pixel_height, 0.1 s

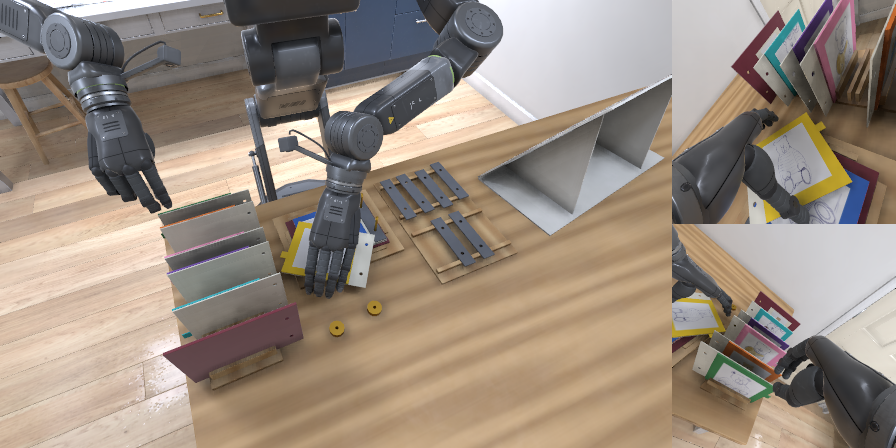R -276 406 372, 6 99 -13, 39 -14 -91, 10, tips 15 34 125, 24 59 126, 7 59 125, -10 40 66, -21 39 60. L -24 539 351, -7 100 2, 21 0 98, 96, tips 14 28 114, 21 -122 114, 4 -122 115, -13 -123 111, -29 -119 91. Base. Camera 556, 0 79 62, 100 0 0

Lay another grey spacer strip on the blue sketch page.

R158197150500500500501t500500500i500501500m500500500r500500499l500500500 L322257017500500500500t501501499i500500501m500500500r500500500l500501501 B500500500
